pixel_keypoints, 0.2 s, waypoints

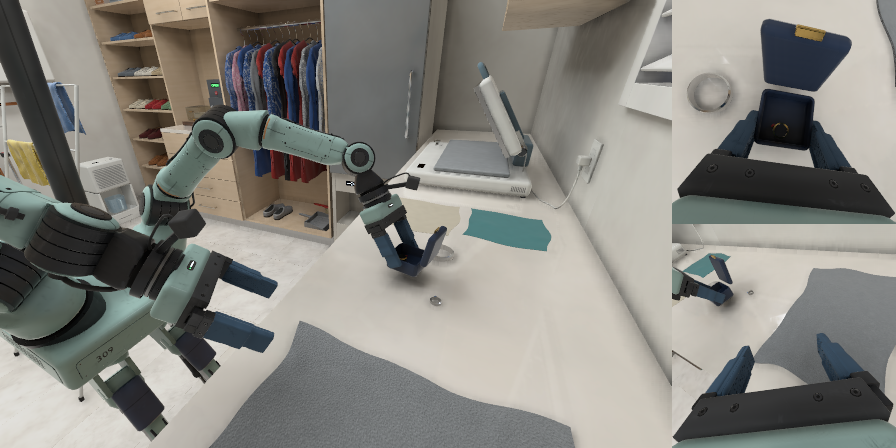R -97 117 402, 82 45 35, 13 45 -88, 88. L 145 64 650, 44 89 7, -62 36 -69, 70. Camera 407, -3 -89 -45

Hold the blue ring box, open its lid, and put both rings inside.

L557473472579558486587531489
